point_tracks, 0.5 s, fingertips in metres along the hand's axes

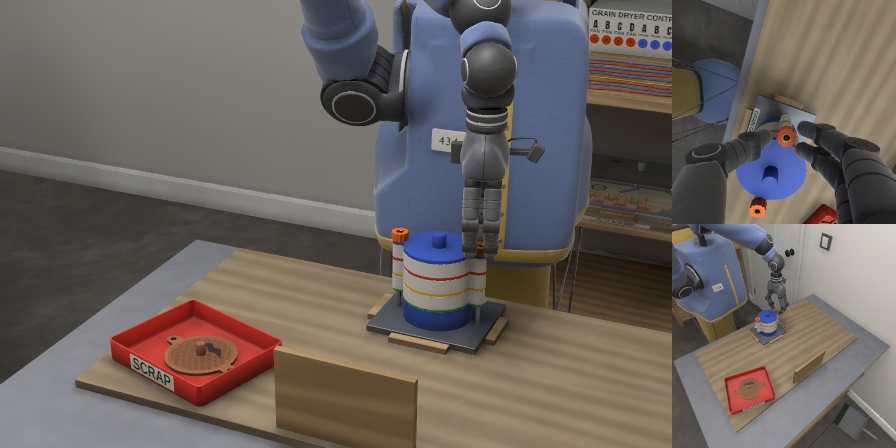R 219 22 1665, 1 91 40, -16 40 -90, 31, tips 0 -27 177, 15 26 178, -15 26 178. Base. Camera 874, -1 -91 -41
0: (483.6, 163.5, 1.617)
1: (480.6, 230.9, 1.688)
2: (479.4, 244.8, 1.642)
3 thumb: (0.000, -0.027, 0.177)
4 index: (0.015, 0.026, 0.178)
5 middle: (-0.015, 0.026, 0.178)
base: (0.000, 0.000, 0.000)

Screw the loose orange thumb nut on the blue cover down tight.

0: (483.7, 164.0, 1.617)
1: (480.2, 235.3, 1.675)
2: (479.6, 241.2, 1.656)
3 thumb: (0.000, -0.013, 0.174)
4 index: (0.015, 0.015, 0.176)
5 middle: (-0.015, 0.016, 0.176)
